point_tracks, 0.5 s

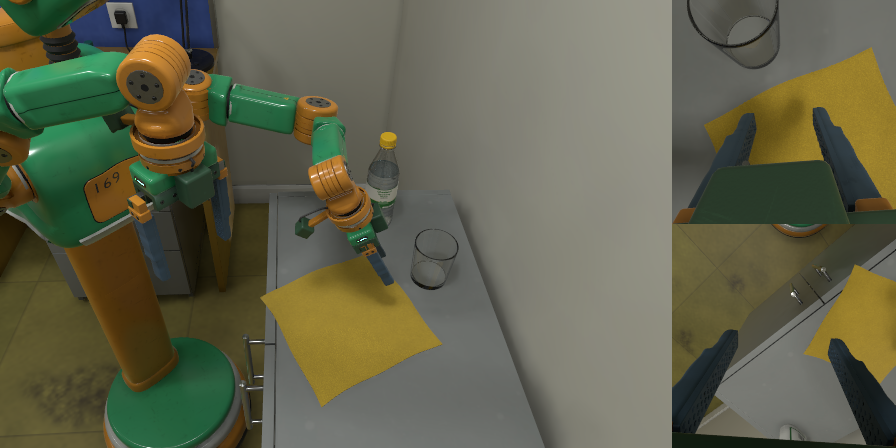R -172 30 601, -5 72 69, 65 -50 57, 80. L 82 72 869, 39 61 69, 16 70 -70, 50. Camera 738, 5 -72 -69
0: (175.3, 168.5, 0.518)
1: (157.3, 270.6, 0.573)
2: (224.8, 226.7, 0.630)
10: (357.5, 222.6, 0.786)
11: (386.8, 279.8, 0.844)
12: (377.7, 249.6, 0.893)

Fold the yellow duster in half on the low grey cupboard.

0: (174.8, 168.8, 0.518)
1: (157.1, 270.8, 0.573)
2: (224.5, 226.7, 0.630)
10: (377.3, 239.5, 0.780)
11: (408.0, 285.8, 0.853)
12: (387.1, 259.5, 0.895)
